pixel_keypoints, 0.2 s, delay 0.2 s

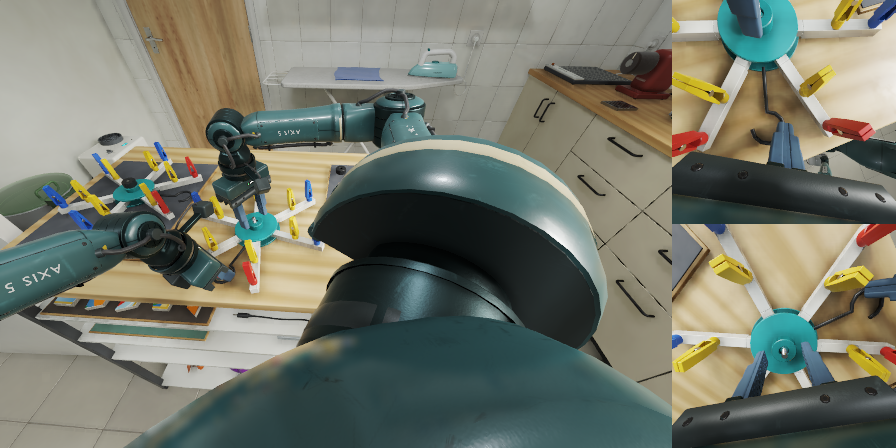R -195 -18 596, -1 71 70, -54 59 -60, 47. L -224 104 517, 23 43 88, 81 42 -42, 0. Base. Head -65 45. Camera 458, 0 -71 -70

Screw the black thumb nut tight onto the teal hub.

R415369464438433467414453473 L347548507395579505389572505
